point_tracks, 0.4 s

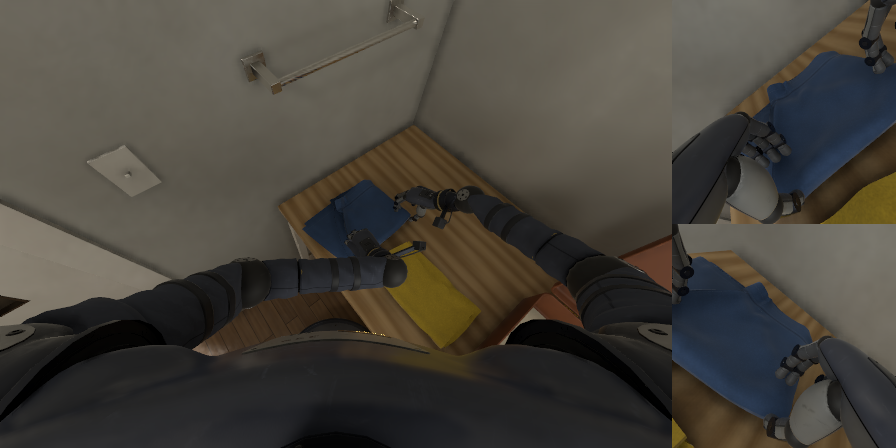R 230 -37 840, -16 44 88, -73 -65 19, 41, tips 15 19 124, 23 75 125, 6 75 125, -10 40 66, -21 39 59. L 92 73 786, 2 31 95, 48 83 -28, 41, tips 15 -19 124, 21 -75 126, 4 -75 125, -13 -75 122, -28 -77 109. Base. Head 0 63. Camera 1588, 0 -45 -89
0: (420.3, 192.4, 0.734)
1: (411.1, 218.0, 0.834)
2: (396.8, 206.3, 0.846)
3: (0.015, 0.019, 0.124)
4: (0.023, 0.075, 0.125)
5: (0.006, 0.075, 0.125)
6: (-0.010, 0.040, 0.066)
7: (-0.021, 0.039, 0.059)
10: (368.3, 236.6, 0.672)
11: (369.4, 254.8, 0.778)
12: (359.3, 238.1, 0.795)
13: (0.015, -0.019, 0.124)
14: (0.021, -0.075, 0.126)
15: (0.004, -0.075, 0.125)
16: (-0.013, -0.075, 0.122)
17: (-0.028, -0.077, 0.109)
base: (0.000, 0.000, 0.000)
head: (-0.001, 1.099)

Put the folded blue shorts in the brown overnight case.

0: (419.6, 195.7, 0.742)
1: (410.6, 220.4, 0.843)
2: (396.1, 208.3, 0.855)
4: (0.023, 0.076, 0.125)
7: (-0.021, 0.039, 0.060)
10: (368.0, 239.2, 0.679)
11: (368.6, 257.4, 0.785)
12: (359.6, 239.9, 0.803)
